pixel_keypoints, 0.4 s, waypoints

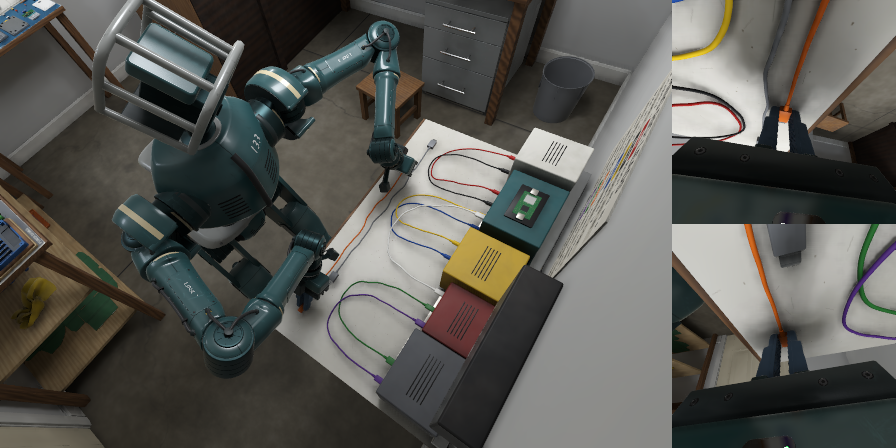R -86 210 1017, -12 78 61, 82 43 -38, 11. L 209 -172 1175, 42 8 91, -80 -44 41, 15. Base. Camera 982, -15 -48 -86

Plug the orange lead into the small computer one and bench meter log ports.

R484518387483577386491579392 L559366376574386379578392382 B500500500
